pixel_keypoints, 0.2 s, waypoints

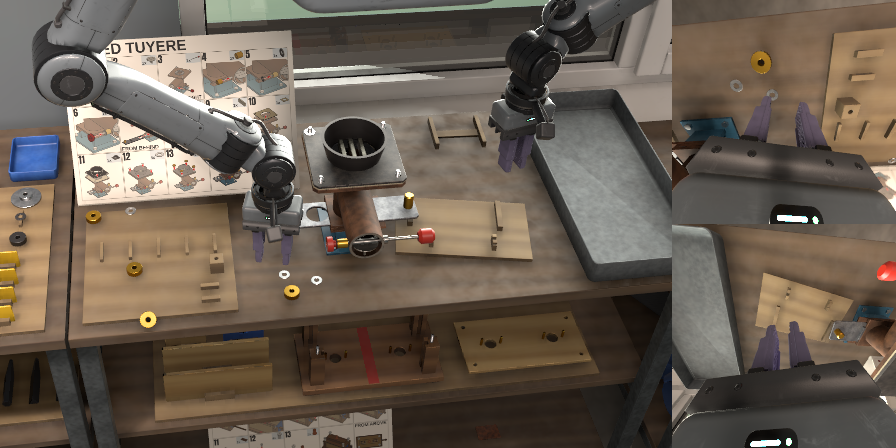R 303 -109 1685, -4 72 69, -91 26 -32, 18. L -109 51 1704, -4 72 69, -99 -10 5, 36. Base. Camera 2075, 4 -72 -69

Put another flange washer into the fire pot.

R686320500 L438465499423539498454542500 B500500500
